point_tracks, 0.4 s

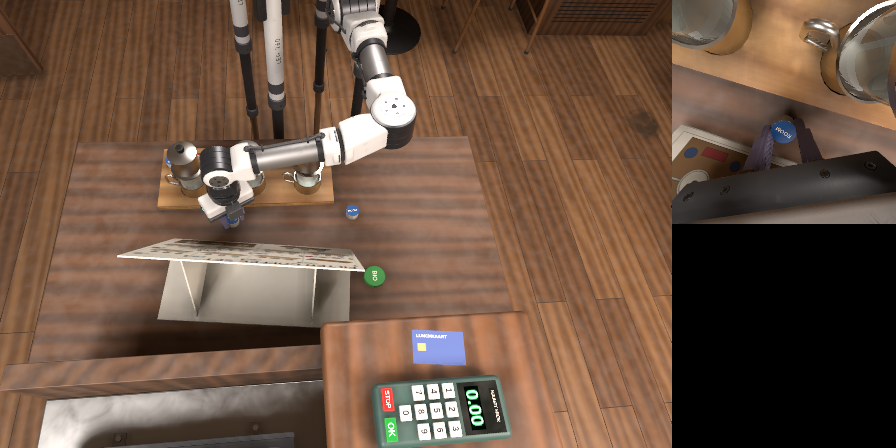R -249 -12 1051, -8 45 89, 82 -48 31, 31. Base. Camera 973, 7 -44 -89
0: (224.3, 192.9, 0.944)
1: (222.1, 223.2, 1.043)
2: (240.9, 213.3, 1.059)
base: (0.000, 0.000, 0.000)

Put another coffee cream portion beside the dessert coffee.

0: (220.7, 179.7, 0.901)
1: (219.8, 211.9, 1.001)
2: (237.3, 203.3, 1.014)
